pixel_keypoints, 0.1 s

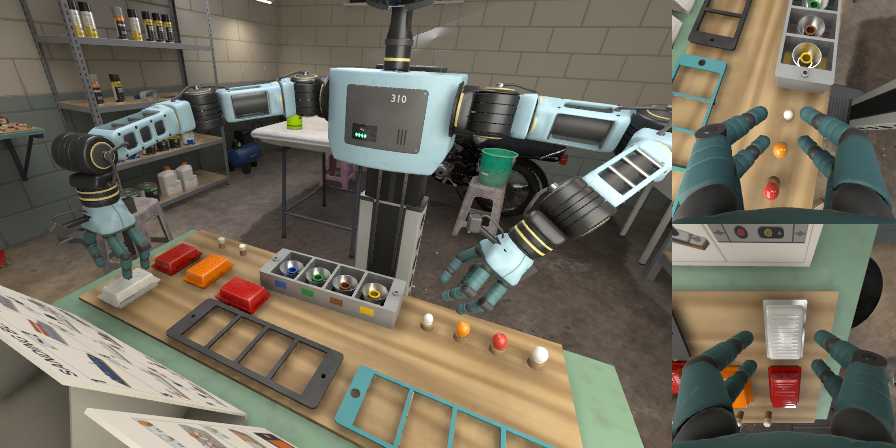R -430 77 633, -4 88 46, -91 -23 36, 63, tips 19 -40 131, 19 40 131, -19 40 131, -19 -40 131. L 209 120 554, -59 64 48, 23 -44 87, 33, tips 19 24 131, 19 -25 131, -19 -24 131, -19 24 131. Base. Camera 464, 4 -88 -47

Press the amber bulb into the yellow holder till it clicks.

R269474500302565498273547502t500500500i500500500m500500500r500500500 L689554495625597493629626492t500500500i500500500r500501500 B500500500
